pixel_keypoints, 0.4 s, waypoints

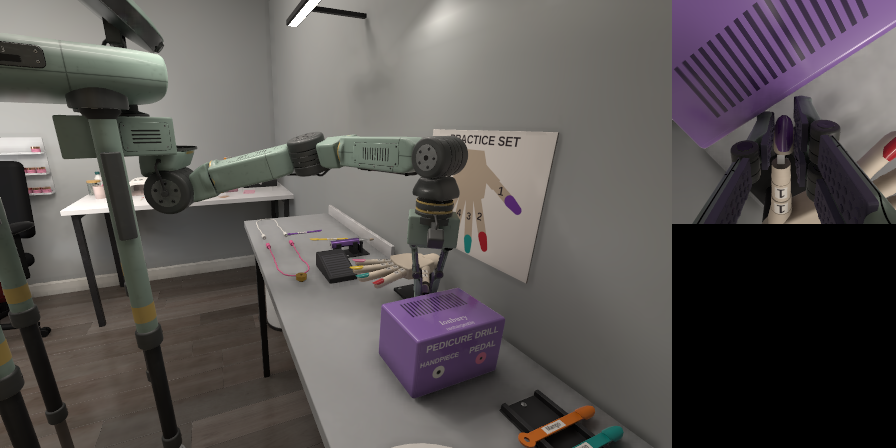R 171 122 597, -1 95 30, -98 -7 21, 15. Base. Camera 397, 1 -95 -30

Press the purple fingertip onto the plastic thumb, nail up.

R595505502594594504584593499 B500500500
